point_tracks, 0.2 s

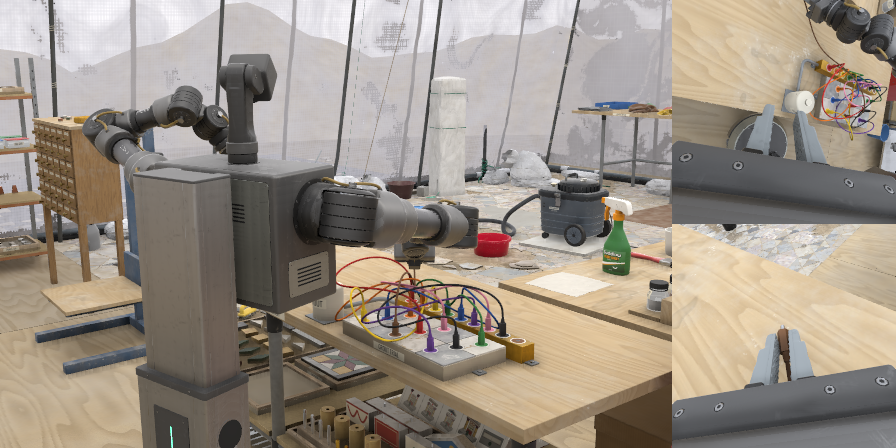R 226 111 2277, 9 34 94, 100 0 -10, 13. L -198 -101 2086, 61 77 16, 51 -23 -83, 24. Base. Camera 659, -2 -98 -21
0: (413.6, 248.5, 2.165)
1: (407.8, 261.4, 2.279)
2: (419.3, 261.5, 2.276)
10: (230.8, 148.5, 2.067)
11: (263.4, 182.1, 2.068)
12: (256.3, 186.7, 2.104)
base: (0.000, 0.000, 0.000)

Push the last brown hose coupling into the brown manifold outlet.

0: (413.8, 248.6, 2.165)
1: (410.2, 261.6, 2.278)
2: (417.3, 261.6, 2.276)
10: (231.0, 148.6, 2.067)
11: (263.5, 182.2, 2.068)
12: (256.4, 186.7, 2.105)
